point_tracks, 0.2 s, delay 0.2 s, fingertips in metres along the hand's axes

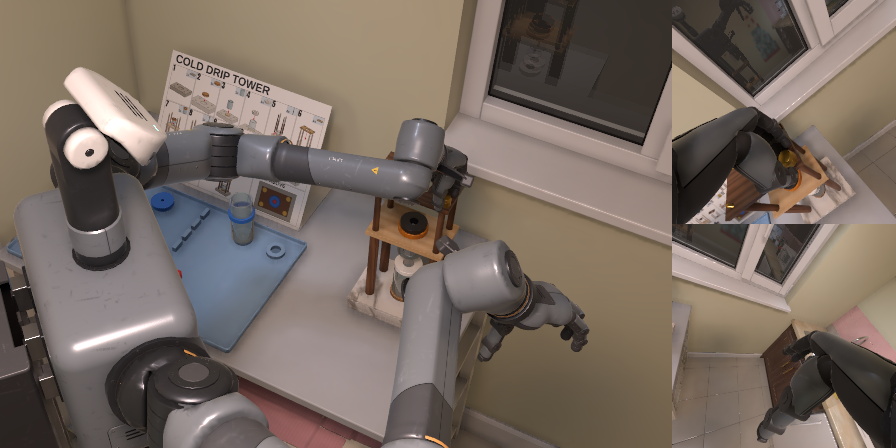R 252 154 1219, -3 69 72, 92 -27 30, 96, tips 17 -13 122, 29 106 123, 6 107 125, -18 107 121. L 198 -49 1656, -2 70 71, -51 61 -61, 31, tips 17 -24 124, 26 -71 124, 6 -71 124, -13 -40 66. Base. Camera 2315, 3 -69 -72
0: (541.5, 279.9, 1.132)
1: (486.3, 351.5, 1.201)
2: (560.5, 324.8, 1.236)
3 thumb: (0.017, -0.013, 0.122)
4 index: (0.029, 0.106, 0.123)
5 middle: (0.006, 0.107, 0.125)
6 ring: (-0.018, 0.107, 0.121)
10: (451.3, 145.4, 1.570)
11: (437.9, 204.1, 1.640)
12: (450.1, 187.7, 1.671)
13 thumb: (0.017, -0.024, 0.124)
14 index: (0.026, -0.071, 0.124)
15 middle: (0.006, -0.071, 0.124)
16 ring: (-0.013, -0.040, 0.066)
base: (0.000, 0.000, 0.000)

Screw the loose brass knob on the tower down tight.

0: (541.6, 279.6, 1.132)
1: (486.4, 351.3, 1.202)
2: (560.5, 324.6, 1.236)
10: (451.7, 147.1, 1.573)
11: (437.8, 205.4, 1.643)
12: (448.6, 188.6, 1.675)
13 thumb: (0.016, -0.023, 0.124)
14 index: (0.025, -0.071, 0.124)
